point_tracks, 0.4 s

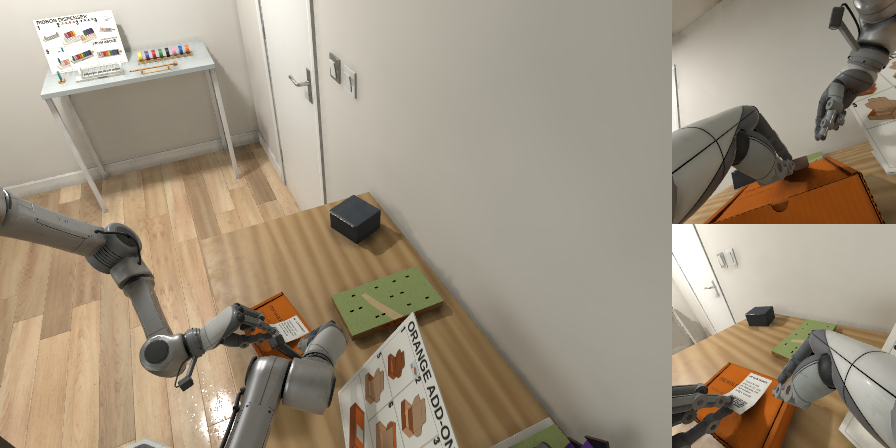R -61 252 923, -43 25 87, 72 -48 50, 0, tips 17 41 135, 17 60 135, 7 47 80, -11 44 71. L -152 246 963, 84 26 48, -41 88 24, 0, tips 17 -41 134, 18 -54 135, 7 -48 68, -11 -47 60. Base. Camera 908, -4 -75 -66
0: (330.4, 337.5, 0.819)
1: (303.7, 341.1, 0.918)
2: (310.6, 335.5, 0.928)
3: (0.017, 0.041, 0.135)
4: (0.017, 0.060, 0.135)
5: (0.007, 0.047, 0.080)
6: (-0.011, 0.044, 0.071)
10: (217.4, 323.1, 0.906)
11: (266.9, 334.4, 0.966)
12: (270.1, 327.1, 0.961)
13: (0.017, -0.041, 0.134)
14: (0.018, -0.054, 0.135)
15: (0.007, -0.048, 0.068)
16: (-0.011, -0.047, 0.060)
base: (0.000, 0.000, 0.000)

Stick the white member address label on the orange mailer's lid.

0: (317.2, 322.6, 0.866)
1: (293.1, 327.6, 0.965)
2: (299.8, 322.4, 0.975)
3: (0.017, 0.040, 0.135)
4: (0.017, 0.061, 0.135)
10: (215.6, 328.2, 0.912)
11: (264.9, 339.1, 0.972)
12: (268.1, 332.0, 0.967)
13: (0.017, -0.048, 0.132)
14: (0.019, -0.047, 0.132)
